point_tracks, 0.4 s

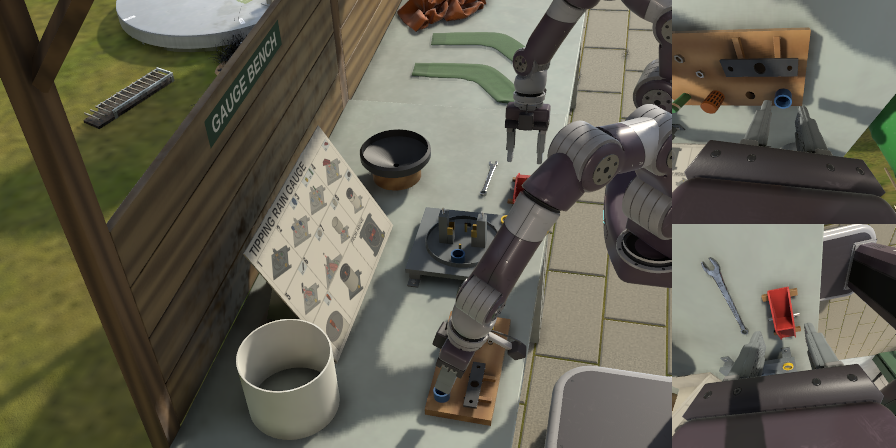R 437 -156 1967, 3 91 42, 95 10 -29, 56. L 201 270 1512, -13 68 72, -48 60 -65, 35. Base. Camera 1274, -11 -76 -64
0: (527.4, 105.4, 1.917)
1: (507.4, 154.2, 1.978)
2: (540.9, 156.8, 1.956)
10: (464.2, 335.9, 1.425)
11: (441.8, 386.5, 1.494)
12: (454.0, 364.3, 1.529)
base: (0.000, 0.000, 0.000)

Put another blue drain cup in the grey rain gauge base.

0: (527.5, 105.4, 1.917)
1: (507.5, 154.2, 1.978)
2: (541.0, 156.7, 1.956)
10: (458.8, 348.0, 1.452)
11: (436.7, 399.1, 1.518)
12: (450.7, 373.4, 1.560)
